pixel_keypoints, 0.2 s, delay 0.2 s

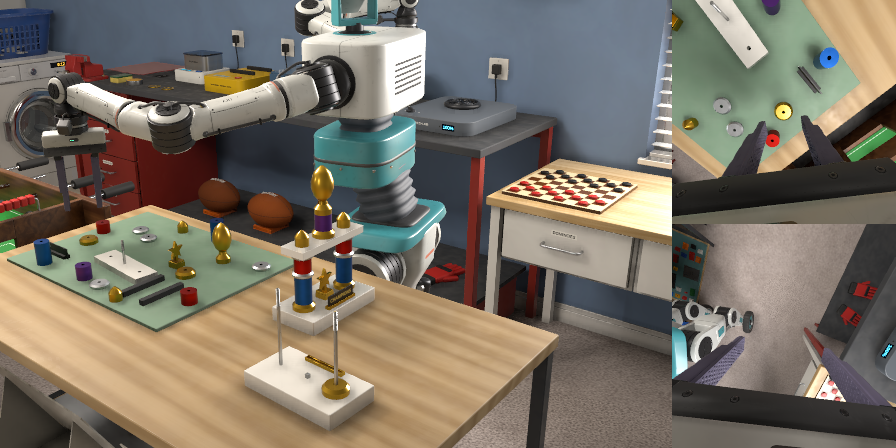R 209 -420 2269, 1 94 35, 44 -32 84, 128. L -569 -47 1680, 1 93 36, -96 12 -27, 57. Base. Camera 1506, -1 -94 -35

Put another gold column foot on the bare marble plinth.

R568233500 L244421509 B500500500
